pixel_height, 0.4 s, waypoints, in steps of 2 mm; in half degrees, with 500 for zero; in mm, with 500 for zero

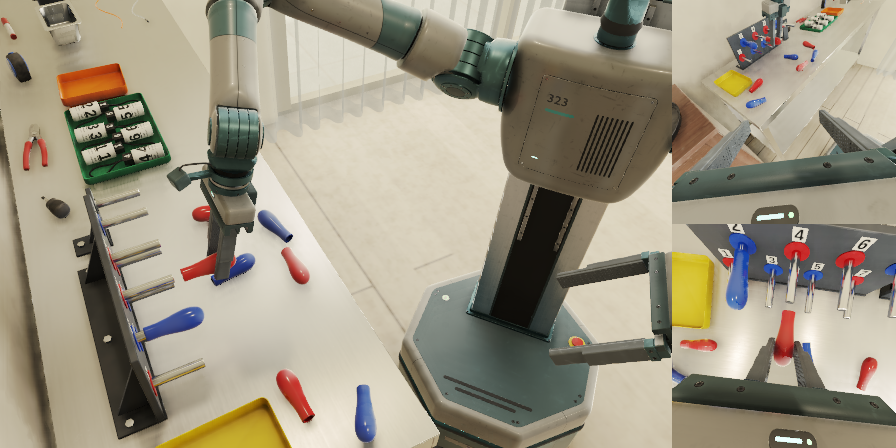R -202 771 657, -22 97 -14, -44 3 90, 34. L 322 680 483, -75 61 25, 33 1 95, 128. Camera 1748, 0 72 70, 100 0 0

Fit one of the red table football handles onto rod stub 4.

R206267489499500501466 L564315534500500500500
